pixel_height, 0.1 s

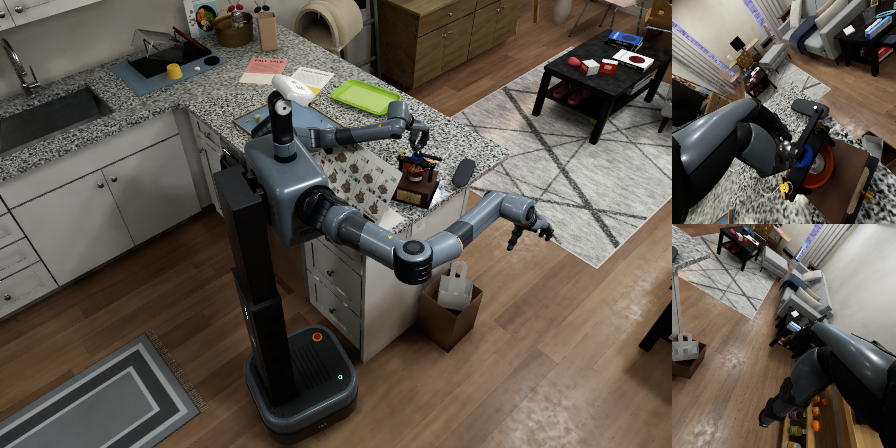R 547 1180 1079, 0 100 0, 86 0 52, 96, tips 16 -13 122, 29 106 123, 6 107 124, -18 107 121. L 291 1253 1648, 1 100 2, -80 2 -60, 17, tips 16 -29 123, 25 -63 124, 6 -62 125, -14 -43 57. Base. Camera 1494, -2 71 70, 100 2 0

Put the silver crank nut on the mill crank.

R524238314t500501500i500501500r500500500 L417145240500500500485t501488497i500505499m500506498r500501501 B500500500
